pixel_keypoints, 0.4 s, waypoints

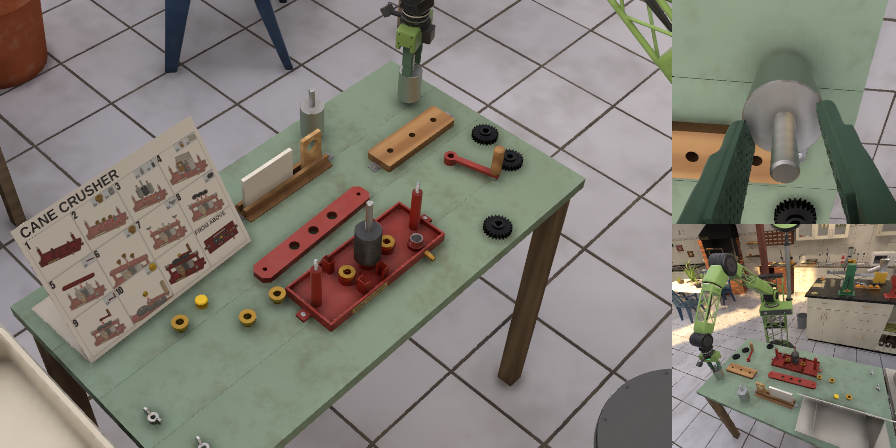R 178 -369 2211, -1 67 74, 43 -67 60, 44. Base. Camera 1499, 1 -67 -74

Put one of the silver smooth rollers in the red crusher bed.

R577204500573270506576262494 B500500500
